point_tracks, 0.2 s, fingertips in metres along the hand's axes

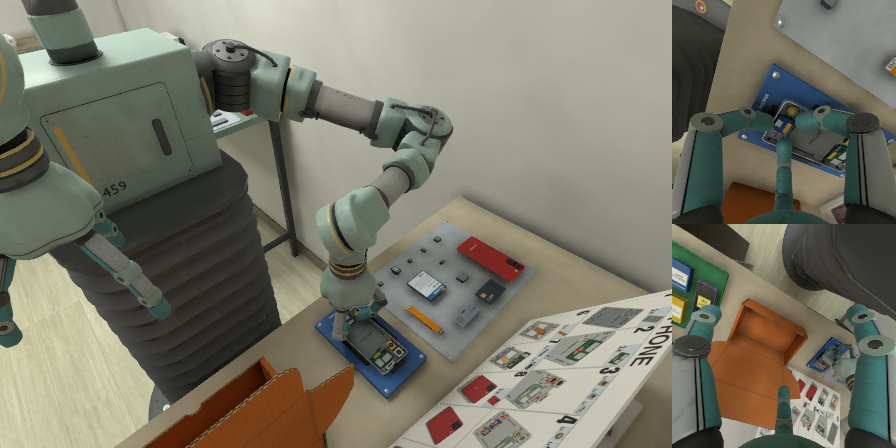R -260 70 403, 4 75 67, 75 -46 48, 142, tips 0 -82 147, 71 41 147, -71 41 147. L 25 179 691, 4 74 67, 98 -16 12, 27, tips 0 22 132, 18 -10 132, -19 -10 132. Base. Camera 608, -4 -75 -66
0: (31.2, 200.8, 0.323)
1: (8.8, 332.6, 0.364)
2: (167.3, 250.2, 0.442)
3 thumb: (0.000, -0.082, 0.147)
4 index: (0.071, 0.041, 0.147)
5 middle: (-0.071, 0.041, 0.147)
10: (347.3, 277.6, 0.611)
11: (360.6, 316.8, 0.694)
12: (335.9, 321.6, 0.688)
13 thumb: (0.000, 0.022, 0.132)
14 index: (0.018, -0.010, 0.132)
15 middle: (-0.019, -0.010, 0.132)
base: (0.000, 0.000, 0.000)

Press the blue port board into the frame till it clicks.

0: (31.3, 200.6, 0.323)
1: (8.8, 332.4, 0.364)
2: (167.3, 250.1, 0.442)
10: (347.2, 277.7, 0.611)
11: (360.9, 316.8, 0.694)
12: (335.4, 321.7, 0.688)
13 thumb: (0.000, 0.023, 0.132)
14 index: (0.019, -0.011, 0.132)
15 middle: (-0.019, -0.011, 0.132)
